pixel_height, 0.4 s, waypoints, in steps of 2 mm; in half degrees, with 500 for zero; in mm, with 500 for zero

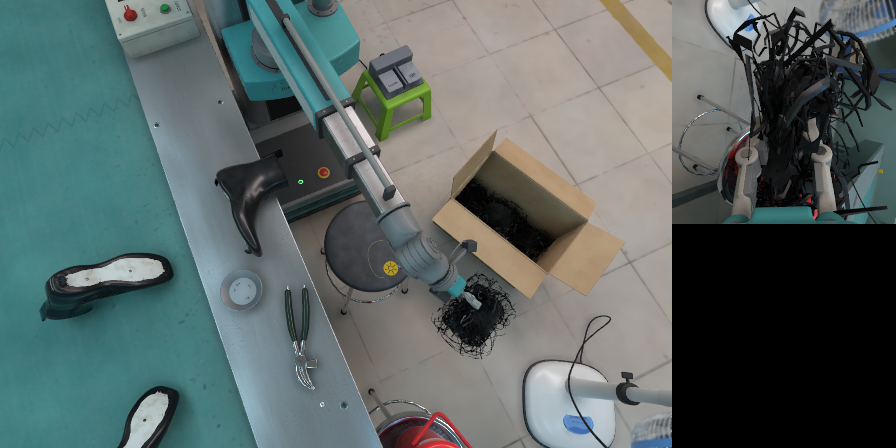R 304 938 125, 70 58 -41, 41 -80 -44, 20. Camera 1745, 0 95 31, 100 0 0

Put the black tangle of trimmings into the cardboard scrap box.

R509256403503479500491
